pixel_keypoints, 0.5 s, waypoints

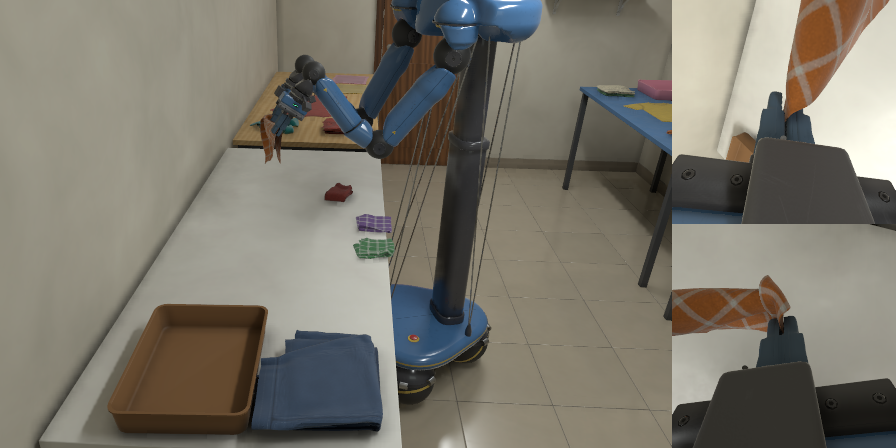R -228 -391 2102, -52 82 24, -37 -47 80, 2. L -197 -309 1877, -56 78 26, 80 43 42, 6. Base. Camera 950, 2 -89 -45

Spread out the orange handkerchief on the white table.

R454300500439344498437339502 L460314500442362499438358501 B500500500
